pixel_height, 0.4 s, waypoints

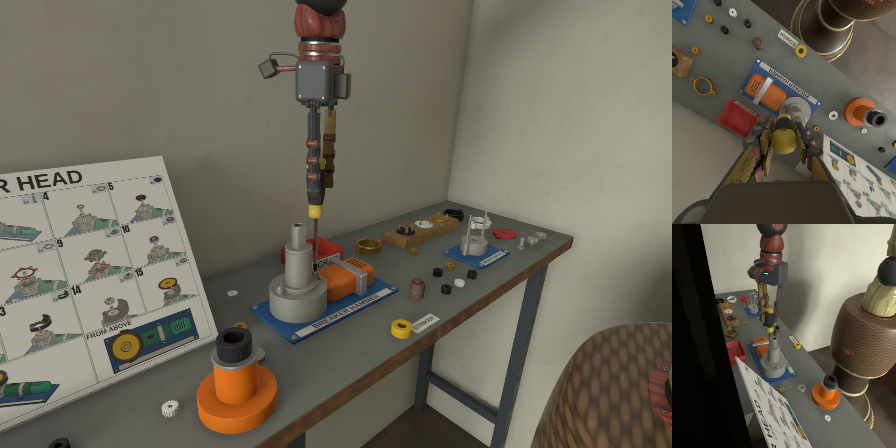R -25 176 666, 0 100 0, -19 0 -98, 31. Camera 411, 1 36 93, 100 -3 0

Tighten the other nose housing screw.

R315174240500402500491
